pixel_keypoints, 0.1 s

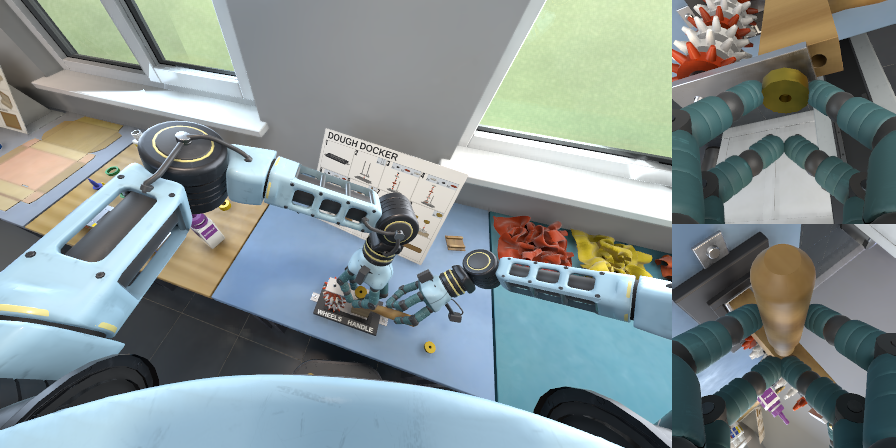R 149 213 589, -79 52 34, -25 24 -94, 20, tips 19 -18 130, 19 18 131, -19 4 131, -19 -8 131. L 47 159 522, -22 76 61, 78 52 -36, 21, tips 19 19 131, 19 -18 130, -19 -7 127, -19 8 127. Base. Camera 707, 0 -56 -83

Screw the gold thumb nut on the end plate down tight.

R602595500558621488558629512t500508497i500487495m500487494r500512494 L542562483520609509516592508t500491497i500511496m500501500r500499500 B500500500
